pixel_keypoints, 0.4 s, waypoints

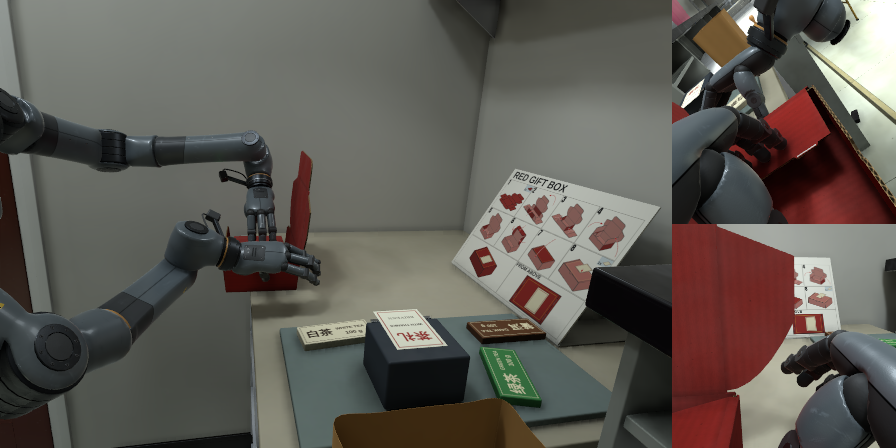R -98 101 914, 37 53 77, 93 -22 -30, 96, tips 17 -13 122, 29 106 123, 6 107 125, -18 107 121. L -196 45 1047, -3 98 18, -26 -18 95, 96, tips 17 13 122, 29 -106 123, 6 -107 124, -18 -107 121. Base. Camera 1275, 5 -96 -27

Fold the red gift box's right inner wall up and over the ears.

R426533503429581503478567503t500500500i500500500m500501500r500501500 L420473497419538495421554492t500501500i500500500m500501501r500500500 B500500500
